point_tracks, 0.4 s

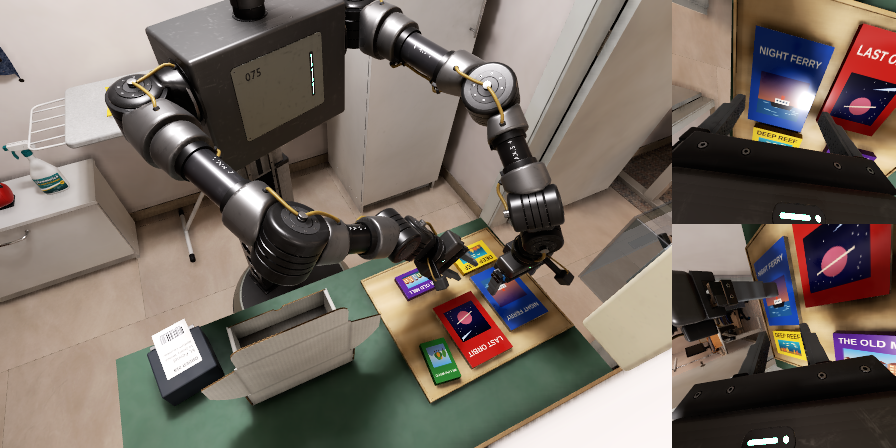R 305 106 922, 74 37 57, -63 68 38, 43. L 421 133 925, 10 57 81, -90 40 -17, 102. Base. Camera 1755, -2 -61 -79
0: (433.1, 251.2, 0.854)
1: (473.1, 259.1, 0.910)
2: (453.1, 275.9, 0.934)
10: (525.7, 253.0, 0.828)
11: (489.6, 289.7, 0.915)
12: (531.5, 267.9, 0.936)
base: (0.000, 0.000, 0.000)

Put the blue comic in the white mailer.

0: (434.3, 255.7, 0.867)
1: (473.6, 263.3, 0.923)
2: (453.9, 279.8, 0.947)
10: (520.5, 260.1, 0.849)
11: (485.8, 295.2, 0.936)
12: (526.8, 273.9, 0.957)
